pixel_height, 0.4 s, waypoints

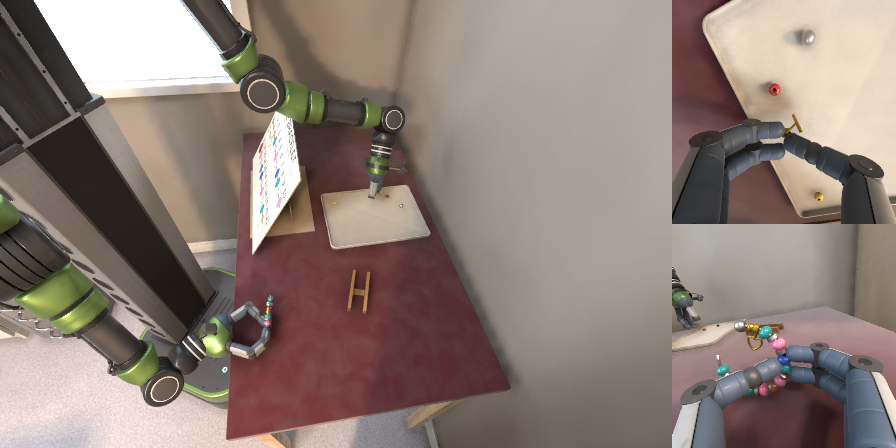R -133 695 271, 98 2 19, 19 8 -98, 5, tips 0 -11 129, 12 11 131, -12 12 130. L 140 701 718, 2 100 7, -28 7 -96, 0, tips 0 8 129, 12 -8 130, -12 -5 129. Base. Camera 732, 2 77 64, 100 -2 0

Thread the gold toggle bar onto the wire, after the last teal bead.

R269326037500500500495t500503499i500496498m500495497 L373191031500500500500t500499499i500503499m500500500 B500500499
